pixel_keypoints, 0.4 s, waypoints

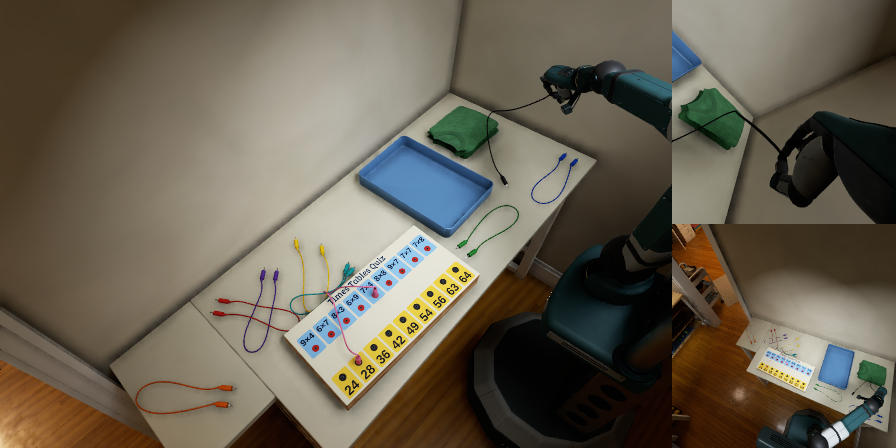R 613 -366 1230, 27 26 93, -47 -81 36, 2, tips 17 35 107, 18 58 108, 6 45 63. Base. Camera 1098, -8 -61 -79

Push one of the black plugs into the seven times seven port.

R720287492718293492714289487t502518488i504483489m500500500
